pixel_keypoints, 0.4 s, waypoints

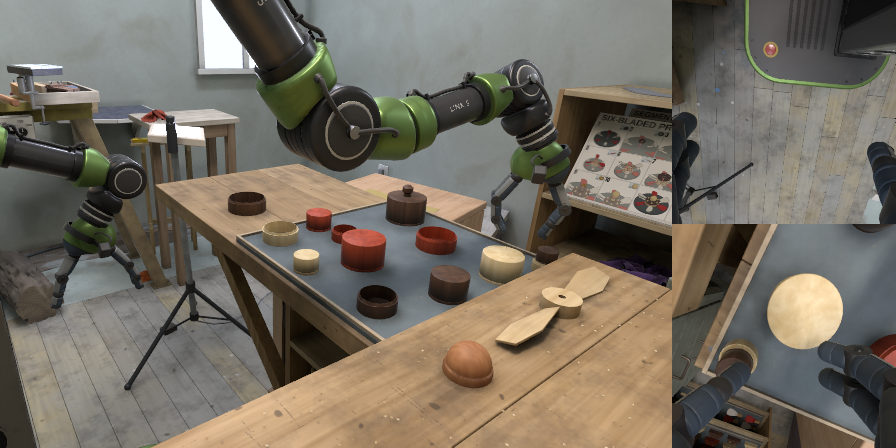R 324 4 837, -9 91 40, -95 -19 23, 52, tips 0 -35 145, 12 34 146, -12 34 147. L -470 131 954, -4 93 37, -78 20 -59, 126, tips 0 75 145, 12 -74 147, -12 -74 147. Base. Camera 1196, 4 -93 -37

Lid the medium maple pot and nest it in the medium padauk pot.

R607399484618506482573494485t500500500i500501500m500501500 L255514500i500500500m500500500 B500500500
